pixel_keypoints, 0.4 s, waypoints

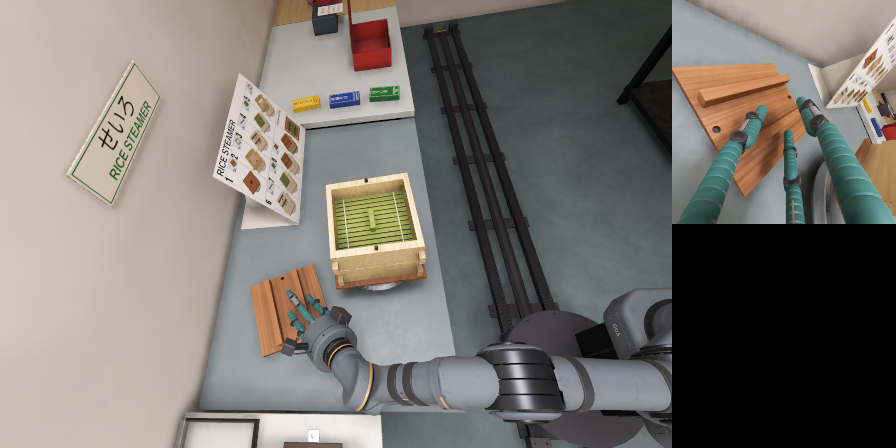R -96 200 784, -50 -27 82, -45 -73 -51, 54. Base. Camera 813, -16 -50 -85

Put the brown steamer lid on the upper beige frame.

R484659527470633523455607524
